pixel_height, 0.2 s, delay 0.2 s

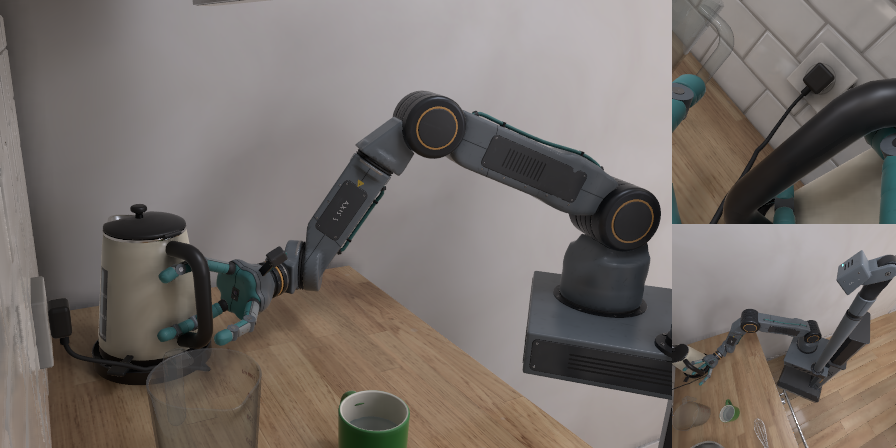R -197 374 769, -60 -3 -80, -78 -22 59, 111, tips 0 -71 147, 35 43 150, -55 32 150. Camera 497, 1 30 95, 100 -2 0

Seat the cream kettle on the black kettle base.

R187310124503500502474t500517499i498476497m513492497
